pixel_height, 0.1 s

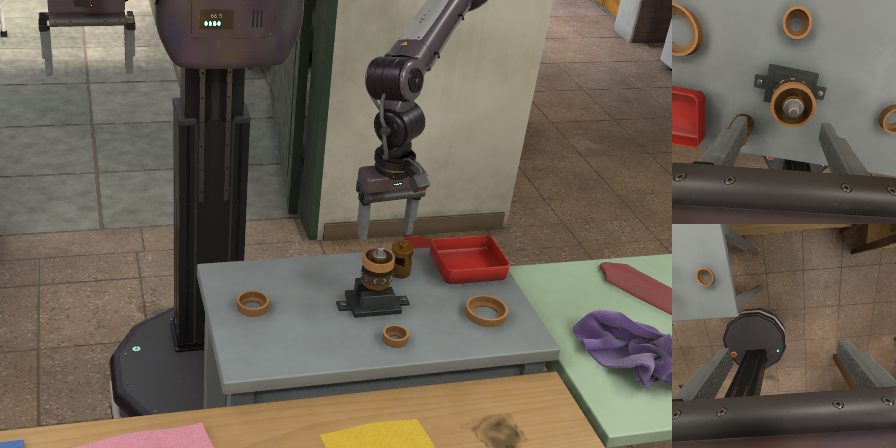R -330 655 1444, 0 100 0, -97 0 -26, 110. L 166 937 1474, 0 100 0, -94 0 -34, 75. Base. Camera 1094, 4 53 84, 100 -8 0

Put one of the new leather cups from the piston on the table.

R088064439500500500500 L380243134499510500500 B500500500
